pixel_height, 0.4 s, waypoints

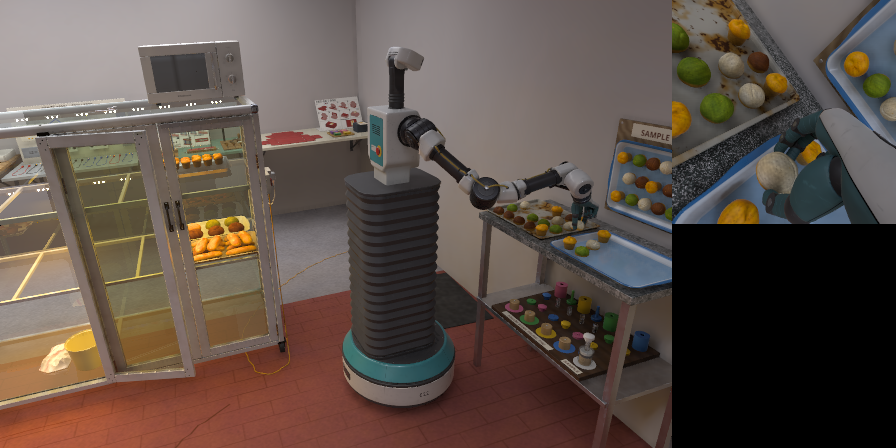R 877 722 1642, 0 100 1, 71 -1 70, 38, tips 15 20 124, 24 73 125, 6 73 125, -10 41 59, -21 41 54. Base. Camera 807, -2 38 93, 100 5 0

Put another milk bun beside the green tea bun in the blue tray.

R595242072499529500485t500504499i500497500m500498499r500500500l500500500
